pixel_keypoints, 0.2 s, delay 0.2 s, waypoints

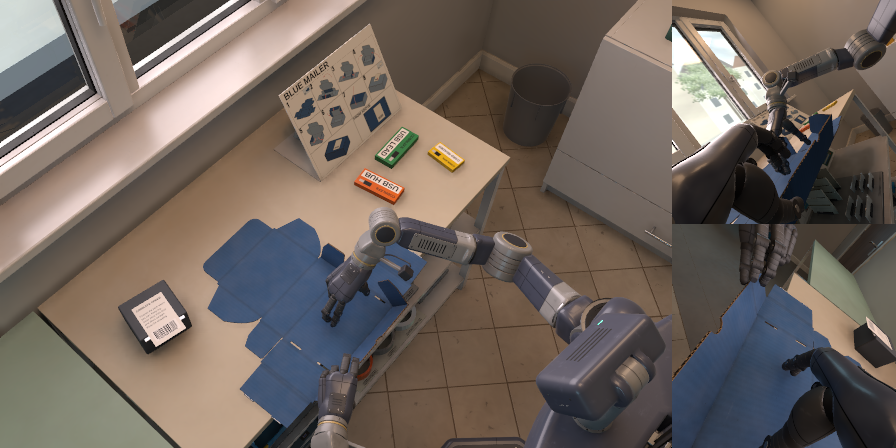R 30 193 1594, 1 56 83, -75 55 -36, 96, tips 15 -9 124, 24 102 125, 6 103 126, -10 40 66, -22 39 59. L 28 327 1455, 10 -13 99, -12 98 14, 47, tips 15 -16 125, 24 -80 126, 6 -76 125, -10 -40 66, -21 -39 59. Base. Camera 1458, 1 -56 -83

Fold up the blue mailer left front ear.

R512593514530608513493651513t500500500i500500500m500500500r500500500l501500501 L508751508511739507514702508t500496500i500505500m500502500r499500501l500499500 B500500500
